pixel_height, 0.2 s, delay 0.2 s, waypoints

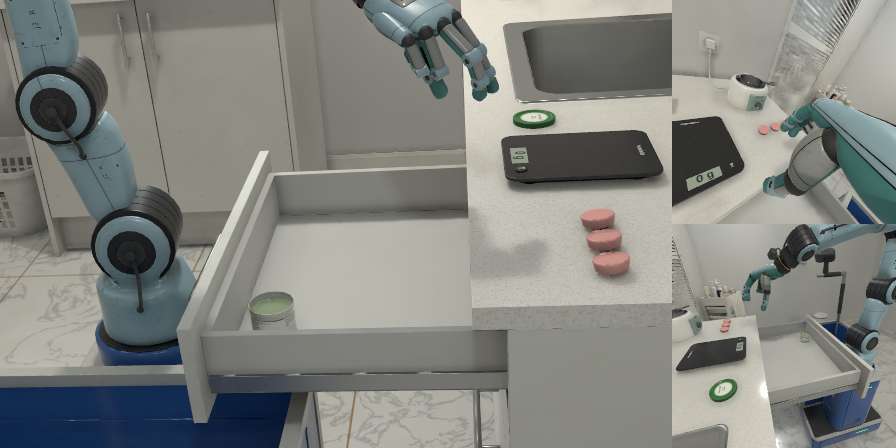R 129 421 1277, 34 94 -8, 50 -25 -83, 84, tips 18 9 149, 28 111 150, 7 110 149, -12 48 77, -25 47 69. Camera 724, -4 43 90, 100 9 0

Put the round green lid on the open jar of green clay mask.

R491077276503484500501t500501499i501500499m500497500r500500500l500500502
